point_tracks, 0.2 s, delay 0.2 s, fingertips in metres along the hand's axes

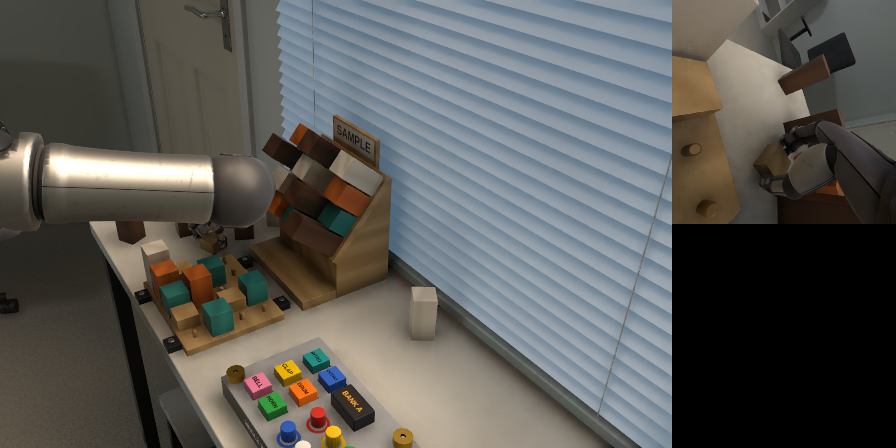R -232 28 1222, 14 74 66, -80 -31 52, 33, tips 13 14 105, 20 61 106, 5 60 106, -8 34 55. Base. Camera 1390, 0 -86 -51
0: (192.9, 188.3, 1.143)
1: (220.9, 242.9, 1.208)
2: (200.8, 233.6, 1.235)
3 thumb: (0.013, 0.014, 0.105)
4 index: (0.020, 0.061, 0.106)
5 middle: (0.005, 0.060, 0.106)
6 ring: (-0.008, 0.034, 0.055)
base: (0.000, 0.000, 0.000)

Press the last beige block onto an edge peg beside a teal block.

0: (192.9, 184.2, 1.138)
1: (217.8, 237.8, 1.208)
2: (204.0, 231.4, 1.227)
3 thumb: (0.014, 0.032, 0.102)
4 index: (0.019, 0.055, 0.105)
5 middle: (0.005, 0.052, 0.103)
6 ring: (-0.008, 0.034, 0.052)
